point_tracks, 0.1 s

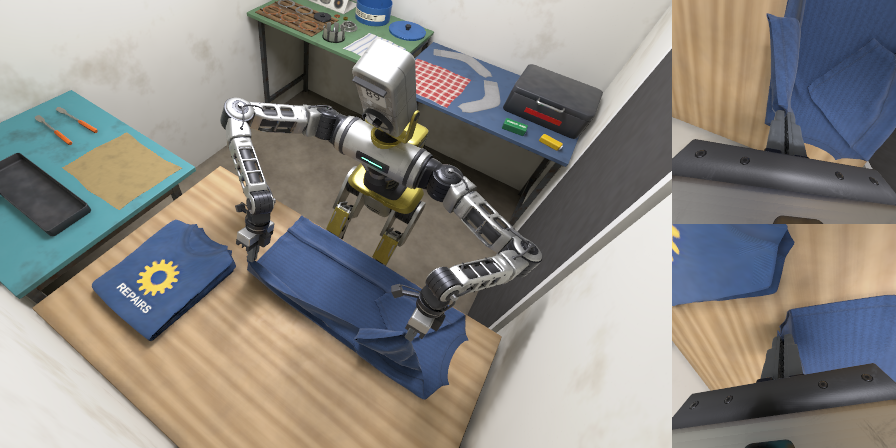R -257 100 1102, -24 76 60, 50 -43 75, 4. L 195 287 930, -21 74 64, 51 -47 71, 2. Base. Camera 1841, 8 -59 -80
0: (255.7, 226.2, 1.030)
1: (248.7, 257.5, 1.093)
2: (254.0, 253.6, 1.111)
10: (427.5, 306.3, 0.853)
11: (411.6, 330.5, 0.938)
12: (408.5, 336.4, 0.922)
base: (0.000, 0.000, 0.000)

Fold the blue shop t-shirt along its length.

0: (252.2, 229.2, 1.022)
1: (245.0, 260.8, 1.084)
2: (250.9, 256.5, 1.104)
10: (427.5, 306.3, 0.853)
11: (411.7, 330.0, 0.939)
12: (408.2, 336.8, 0.921)
base: (-0.013, 0.000, 0.000)
